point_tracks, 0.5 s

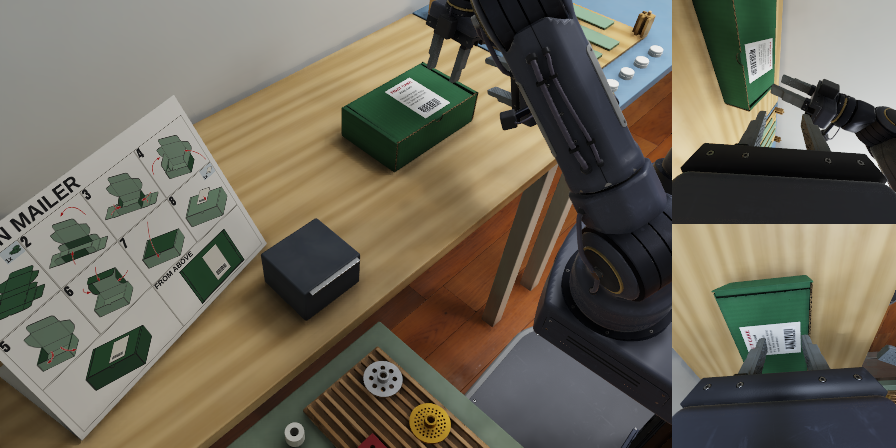R 215 -309 1176, -15 73 67, 67 57 -48, 50. L 290 -269 1077, -42 -43 80, -21 -81 -55, 50. Base. Camera 808, 0 -67 -74
0: (460.5, 9.5, 1.096)
1: (430.0, 60.1, 1.193)
2: (456.3, 75.8, 1.160)
10: (539.5, 92.6, 0.982)
11: (492.5, 57.1, 1.058)
12: (494.8, 93.4, 1.096)
base: (0.000, 0.000, 0.000)

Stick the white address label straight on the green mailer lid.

0: (487.9, -27.7, 1.089)
1: (455.1, 26.3, 1.186)
2: (482.3, 41.1, 1.153)
10: (539.5, 92.6, 0.982)
11: (492.4, 57.2, 1.058)
12: (494.8, 93.4, 1.097)
